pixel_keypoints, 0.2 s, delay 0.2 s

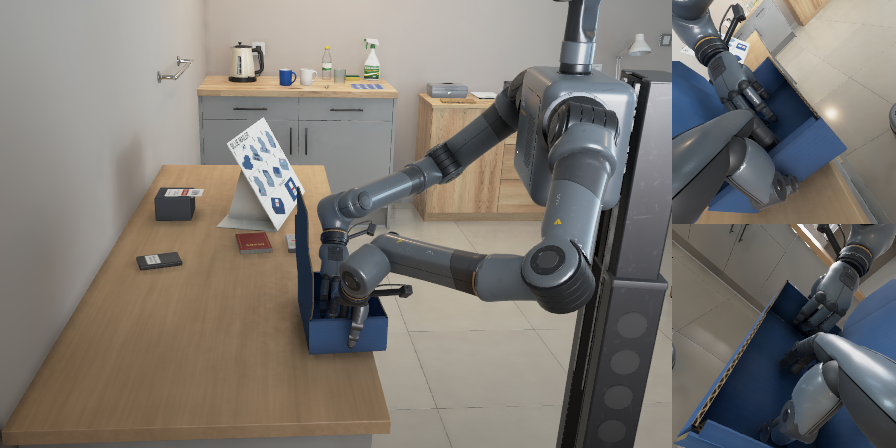R 4 184 1554, -9 94 32, 3 33 -94, 77, tips 17 1 123, 28 94 125, 6 94 124, -17 94 121. L 28 232 1403, -11 94 32, 16 34 -93, 3, tips 17 -27 123, 23 -47 124, 6 -47 124, -14 -57 119. Base. Camera 1519, 3 -94 -34

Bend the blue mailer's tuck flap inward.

R483548486480607489479638484t500499500i500500500m500499500r500500500 L491594485487677488486671484t503474491i499514493m500509495r500500500
